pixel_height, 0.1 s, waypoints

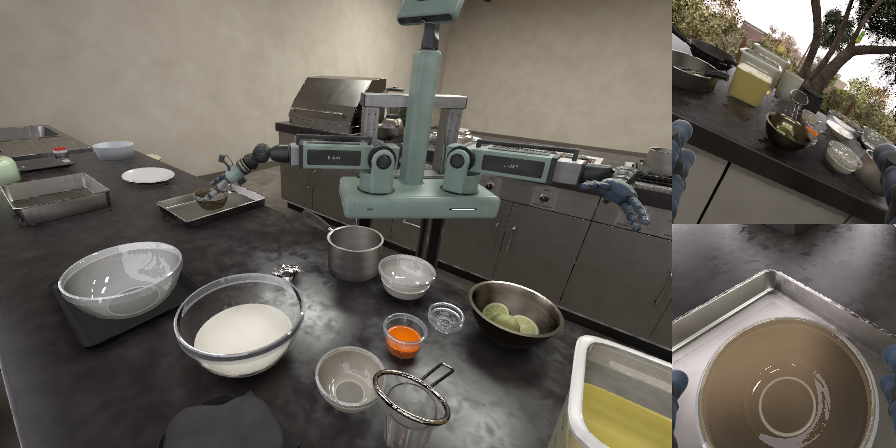R -456 422 1163, -80 60 -8, -10 0 99, 126, tips 0 -79 143, 12 78 144, -12 78 145. L 701 283 764, -68 7 -73, -68 -43 59, 126, tips 0 75 145, 12 -74 147, -12 -74 147. Camera 492, 1 42 91, 100 -3 0

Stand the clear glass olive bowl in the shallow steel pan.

R210178119501500500500t500500500i500500500m500501500 L611203209
